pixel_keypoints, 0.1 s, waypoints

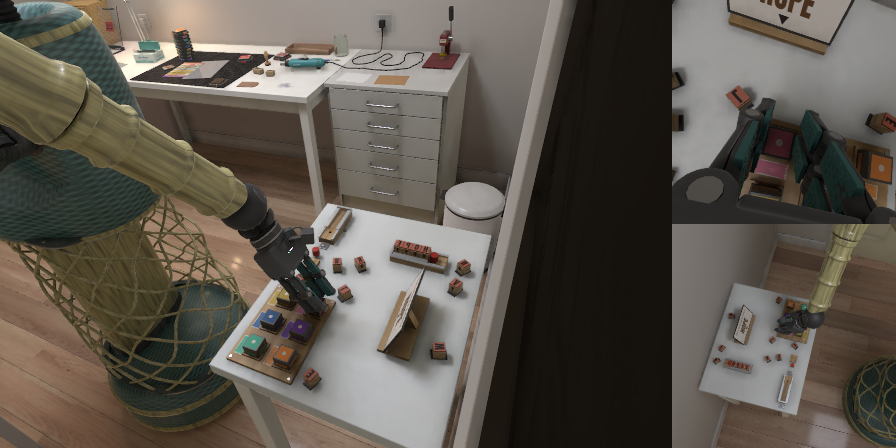R -38 144 792, 56 76 33, -42 61 -67, 31. Base. Camera 1427, -10 -76 -64

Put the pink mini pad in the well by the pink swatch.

R444541501488591506473625495 B500500500
